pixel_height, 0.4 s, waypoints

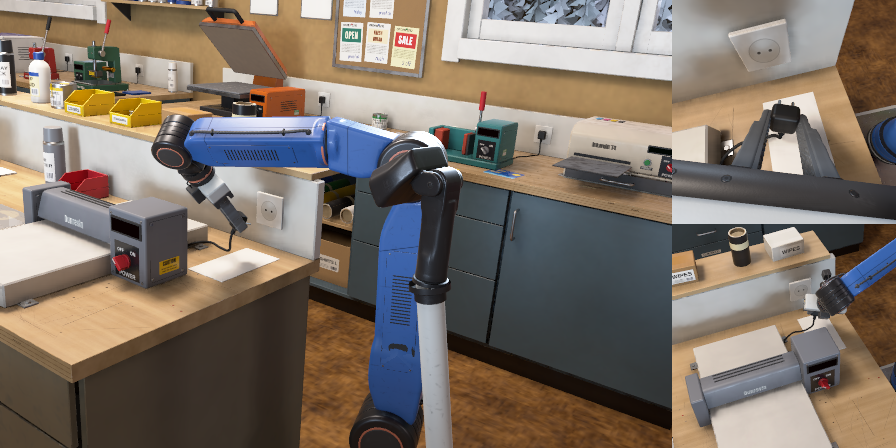R -202 483 1476, 39 76 51, 60 22 -77, 35. Camera 585, 2 30 95, 100 -7 0

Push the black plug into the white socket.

R247214102506476469466
